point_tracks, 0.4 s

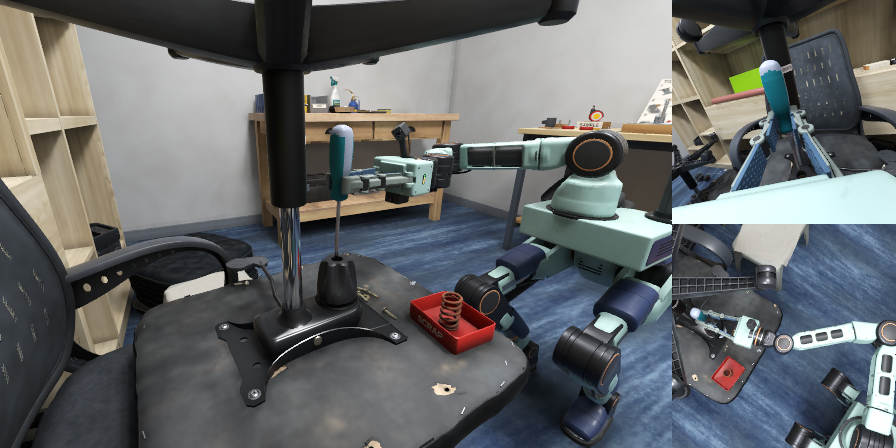R 14 -64 494, -72 18 -67, -70 -26 67, 21. Base. Camera 886, 0 -94 -33
0: (390.2, 175.5, 0.575)
1: (353.5, 183.9, 0.481)
2: (334.6, 179.5, 0.508)
base: (0.000, 0.000, 0.000)

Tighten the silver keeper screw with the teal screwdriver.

0: (356.0, 169.5, 0.606)
1: (346.2, 181.0, 0.493)
2: (333.7, 180.0, 0.498)
